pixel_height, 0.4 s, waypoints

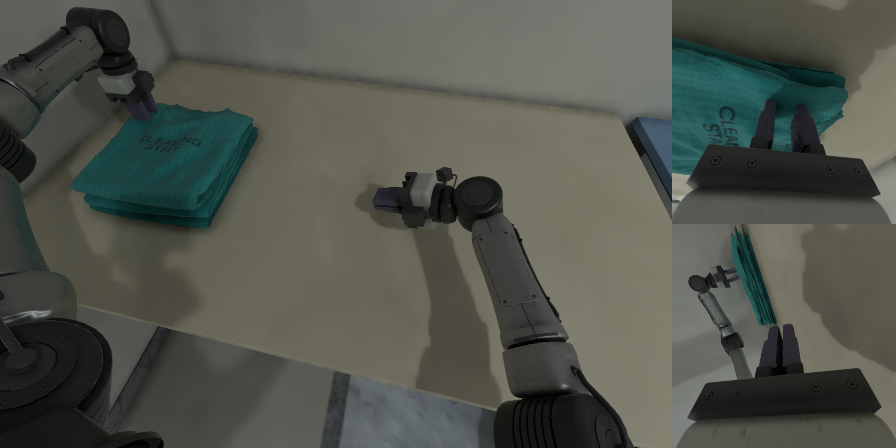R 91 457 386, -84 38 40, 34 93 -16, 4. L -454 433 639, -1 100 0, 15 0 99, 22. Base. Head 49 54. Camera 517, 0 81 58, 100 0 0

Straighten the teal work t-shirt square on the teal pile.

R381198060500500500503 L134096127500500500558 B500500500
